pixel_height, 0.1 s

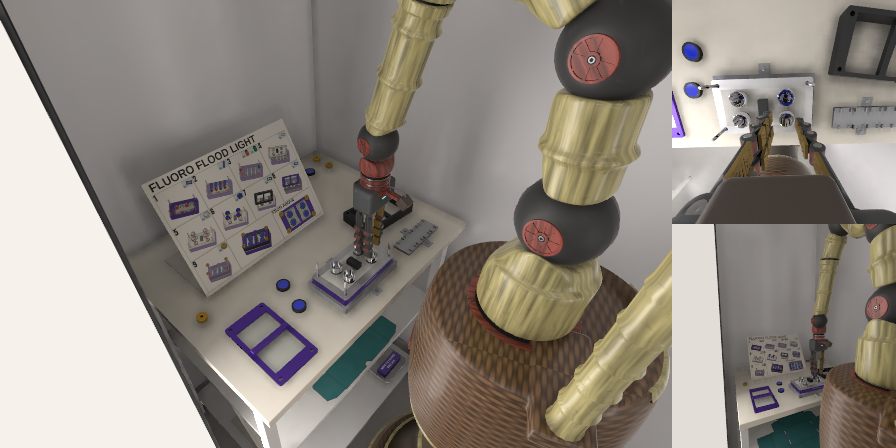R 83 672 704, 0 100 0, 65 0 76, 36. Base. Camera 775, 0 66 75, 100 0 0

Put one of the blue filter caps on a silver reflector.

R354238123500495500508 B500500500
